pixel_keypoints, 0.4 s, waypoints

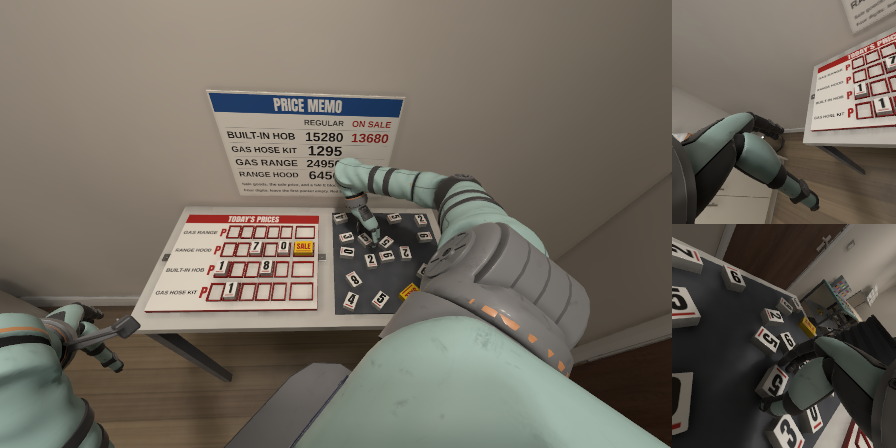R 91 40 765, -5 66 75, 58 63 -51, 48, tips 13 9 104, 18 70 106, 3 69 105. L -347 173 375, -5 65 75, 73 54 -42, 81, tips 13 10 103, 18 -89 104, 3 -90 105. Base. Head -47 47. Camera 631, 5 -65 -76

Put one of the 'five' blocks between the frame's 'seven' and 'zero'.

R535480507523511503534529511t500507500i500494500m500494500 L201623500 B500500500
